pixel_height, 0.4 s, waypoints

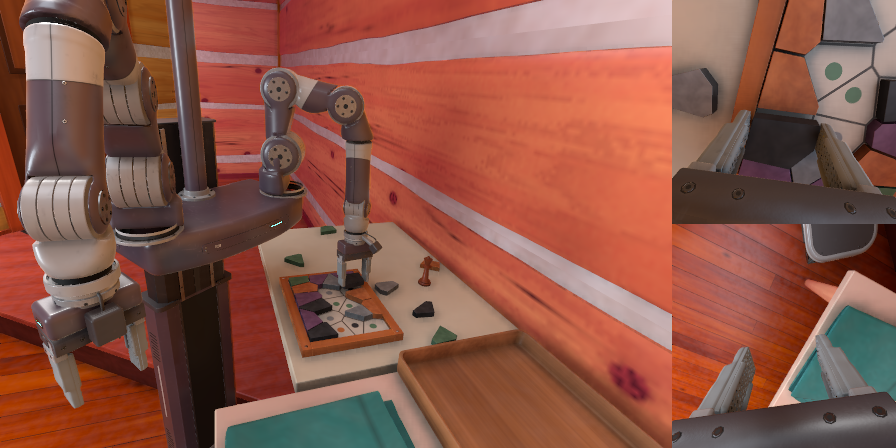R -269 363 349, -1 100 1, 60 0 80, 65. L 83 556 935, 3 100 -6, -90 0 -43, 69. Base. Camera 614, 2 38 93, 100 -5 0

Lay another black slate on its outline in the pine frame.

R107373251500500500500 L353280050500500500492 B500500500
